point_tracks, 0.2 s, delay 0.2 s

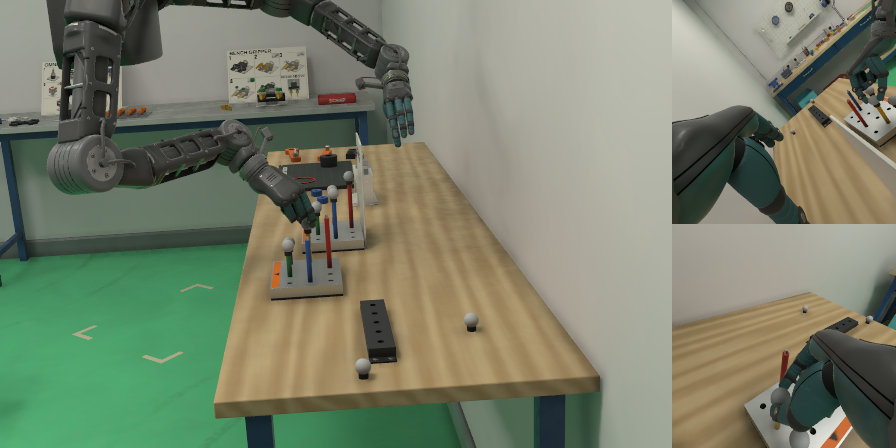R -62 -7 1803, 42 76 50, 59 19 -79, 8, tips 15 32 124, 16 64 125, 7 45 62, -10 44 55. L 139 -193 1956, 14 99 -9, 5 8 100, 96, tips 15 12 123, 21 -106 124, 4 -106 125, -13 -107 122. Camera 585, -6 -96 -27
0: (278.3, 173.7, 1.743)
1: (301.0, 218.5, 1.814)
2: (308.7, 221.0, 1.791)
3: (0.015, 0.032, 0.124)
4: (0.016, 0.064, 0.125)
5: (0.007, 0.045, 0.062)
6: (-0.010, 0.044, 0.055)
10: (389.4, 84.3, 1.967)
11: (396.8, 141.1, 2.014)
12: (397.6, 131.9, 1.898)
13: (0.015, 0.012, 0.123)
14: (0.021, -0.106, 0.124)
15: (0.004, -0.106, 0.125)
16: (-0.013, -0.107, 0.122)

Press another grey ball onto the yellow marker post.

0: (277.5, 173.7, 1.745)
1: (300.3, 218.2, 1.817)
2: (309.0, 221.3, 1.789)
3: (0.015, 0.027, 0.124)
4: (0.015, 0.069, 0.125)
5: (0.007, 0.045, 0.063)
6: (-0.010, 0.043, 0.056)
10: (389.4, 84.3, 1.967)
11: (396.8, 141.2, 2.014)
12: (397.6, 131.9, 1.899)
